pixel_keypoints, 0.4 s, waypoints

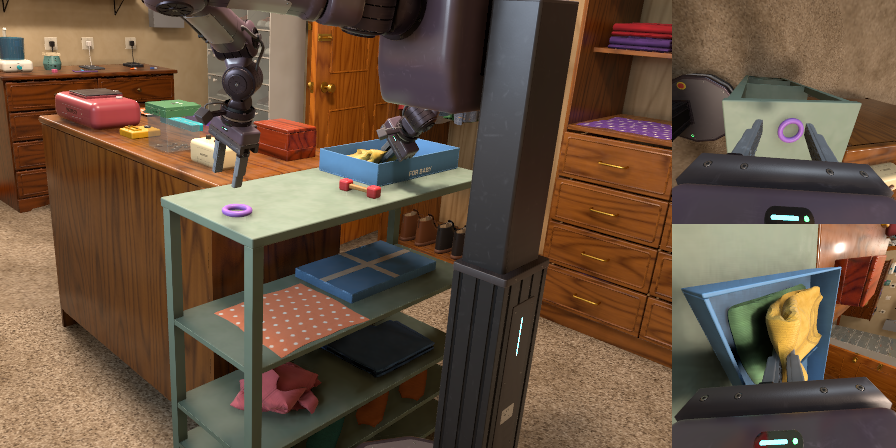R 135 -192 1790, -39 40 83, -45 -87 21, 6. L -228 -105 1333, -23 84 49, -67 -50 55, 60. Base. Camera 1362, 5 -94 -33

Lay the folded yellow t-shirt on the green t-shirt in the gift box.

R568367499549403500545395499 L400346500381412500402437500
